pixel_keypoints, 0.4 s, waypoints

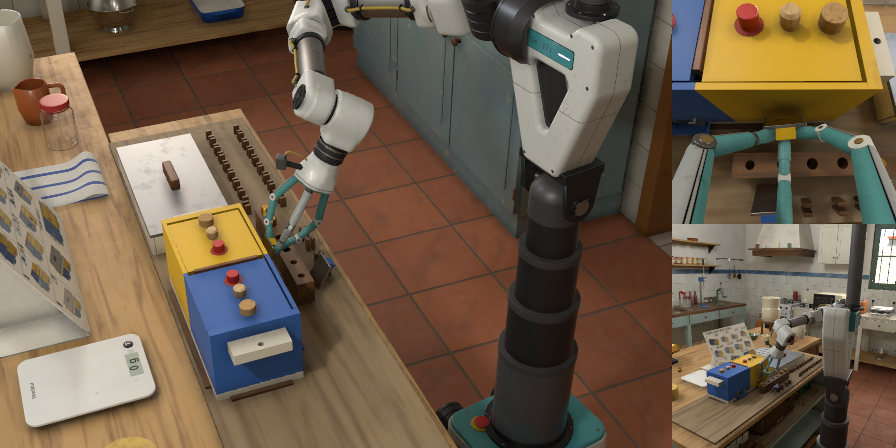R -109 41 1868, -45 80 39, 12 -38 92, 12, tips 0 -16 200, 17 11 201, -1 1 196. Base. Camera 1212, -2 -82 -57

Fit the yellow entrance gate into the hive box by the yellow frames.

R465467488433538499436530492t500511497i490488496m500499500 B500500500
